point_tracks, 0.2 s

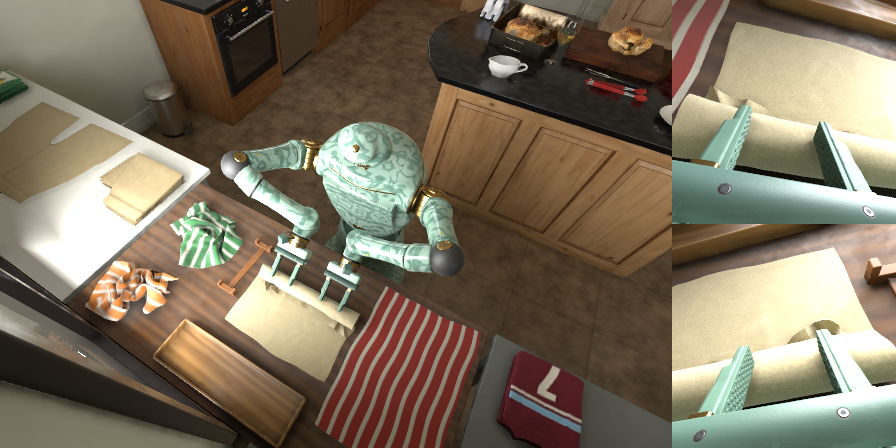R -180 179 1170, -41 91 5, -87 -41 28, 59. L -16 251 1121, -42 91 6, -86 -42 28, 59. Base. Camera 1920, 2 -58 -81
0: (295.6, 244.1, 1.164)
1: (290.9, 282.0, 1.159)
2: (271.3, 271.3, 1.181)
10: (345.8, 267.7, 1.114)
11: (319.5, 295.6, 1.132)
12: (340.8, 307.4, 1.110)
base: (0.000, 0.000, 0.000)

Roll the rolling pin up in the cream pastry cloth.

0: (294.1, 247.0, 1.162)
1: (289.1, 285.1, 1.155)
2: (269.5, 274.3, 1.177)
10: (344.1, 271.2, 1.112)
11: (317.7, 299.1, 1.129)
12: (339.0, 311.0, 1.107)
base: (0.000, 0.000, -0.001)
